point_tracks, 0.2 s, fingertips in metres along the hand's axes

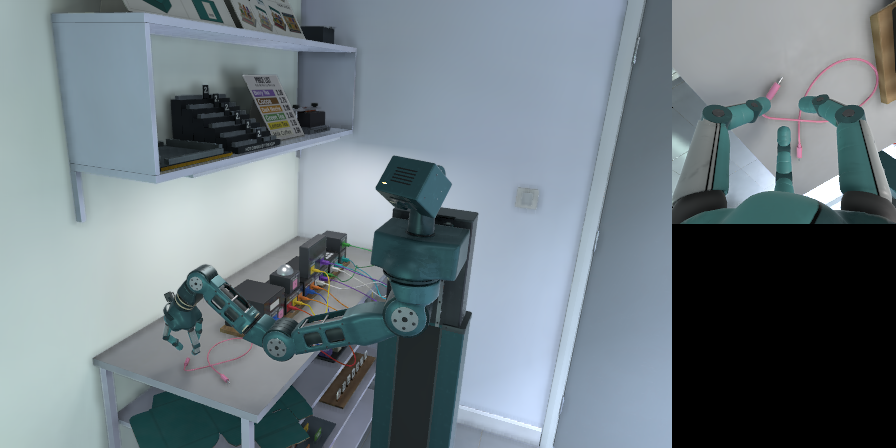R -419 345 1393, 0 84 55, 99 -9 13, 40, tips 0 -27 153, 25 14 153, -25 14 153. Base. Camera 1671, 4 -95 -30
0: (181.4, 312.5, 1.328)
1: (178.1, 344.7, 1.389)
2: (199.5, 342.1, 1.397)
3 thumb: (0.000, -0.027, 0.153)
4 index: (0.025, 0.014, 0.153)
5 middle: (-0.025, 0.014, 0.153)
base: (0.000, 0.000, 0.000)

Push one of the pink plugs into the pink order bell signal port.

0: (179.5, 320.0, 1.311)
1: (179.9, 348.1, 1.384)
2: (197.3, 344.4, 1.393)
3 thumb: (0.000, -0.024, 0.152)
4 index: (0.021, 0.012, 0.152)
5 middle: (-0.021, 0.012, 0.152)
